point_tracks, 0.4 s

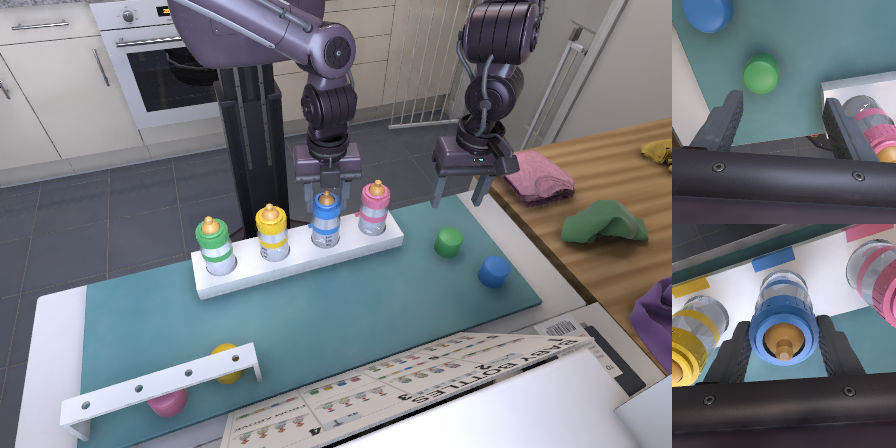R -18 -39 751, -4 68 73, 99 -8 12, 52. L 213 -44 713, -4 68 73, -99 4 -9, 66. Base. Camera 670, 3 -68 -73
0: (326.7, 150.2, 0.663)
1: (306.0, 203.7, 0.747)
2: (344.5, 200.9, 0.755)
10: (474.9, 142.1, 0.625)
11: (431.6, 198.9, 0.709)
12: (478.5, 197.1, 0.717)
base: (0.000, 0.000, 0.000)

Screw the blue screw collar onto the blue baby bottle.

0: (326.0, 153.0, 0.667)
1: (309.4, 200.7, 0.761)
2: (341.0, 208.2, 0.750)
10: (475.1, 142.2, 0.625)
11: (431.7, 199.0, 0.709)
12: (478.6, 197.2, 0.717)
